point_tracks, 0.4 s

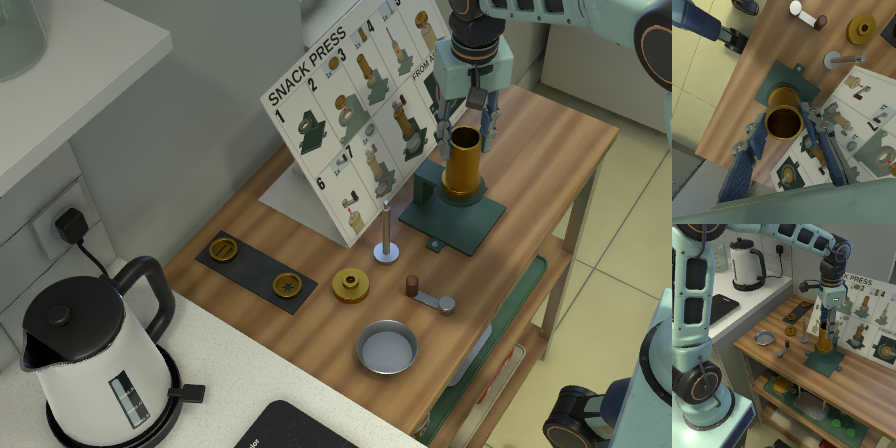R 194 -124 1338, 5 62 78, -97 20 -10, 49. Base. Camera 1176, -5 -61 -79
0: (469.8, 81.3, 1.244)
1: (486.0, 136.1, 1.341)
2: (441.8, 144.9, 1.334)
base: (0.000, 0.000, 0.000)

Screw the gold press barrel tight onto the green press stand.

0: (469.4, 81.7, 1.243)
1: (480.7, 149.3, 1.325)
2: (447.5, 132.0, 1.350)
